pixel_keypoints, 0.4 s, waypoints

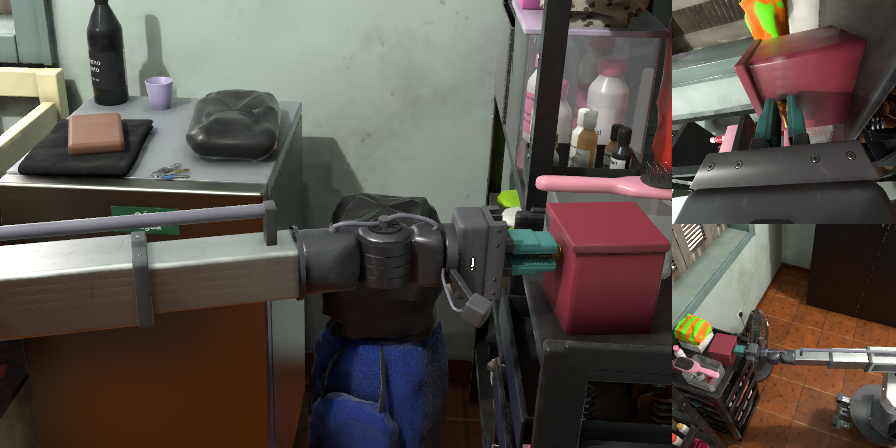R 238 32 1027, 100 -2 5, 0 90 43, 12. Camera 1408, 1 -90 -43

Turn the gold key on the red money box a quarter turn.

R601542500704526502703553498
